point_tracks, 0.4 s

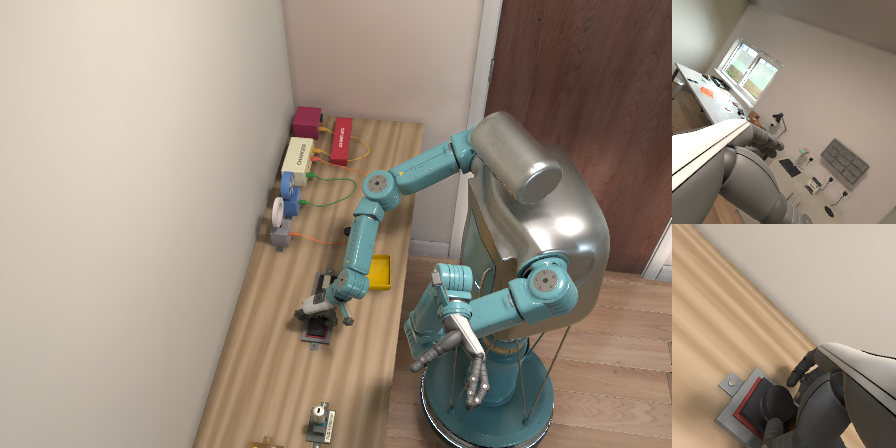R -54 283 1930, 4 64 77, -98 -11 14, 28, tips 16 17 107, 16 77 108, 6 44 74. L 193 289 1223, -60 71 -36, -78 -43 45, 96, tips 15 12 123, 21 -106 124, 4 -106 125. Base. Camera 1691, -4 -64 -77
0: (313.5, 299.0, 1.838)
1: (324.5, 323.4, 1.926)
2: (307.9, 321.2, 1.933)
3: (0.016, 0.017, 0.107)
4: (0.016, 0.077, 0.108)
5: (0.006, 0.044, 0.074)
10: (476.9, 331.8, 1.266)
11: (415.2, 366.1, 1.249)
12: (469.9, 400.6, 1.196)
13: (0.015, 0.012, 0.123)
14: (0.021, -0.106, 0.124)
15: (0.004, -0.106, 0.125)
base: (0.000, 0.000, 0.000)

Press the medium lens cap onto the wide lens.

0: (305.6, 298.2, 1.832)
1: (317.1, 322.8, 1.920)
2: (300.4, 320.6, 1.927)
4: (0.017, 0.077, 0.108)
5: (0.007, 0.044, 0.074)
10: (476.8, 331.9, 1.266)
11: (415.1, 366.1, 1.249)
12: (469.8, 400.6, 1.196)
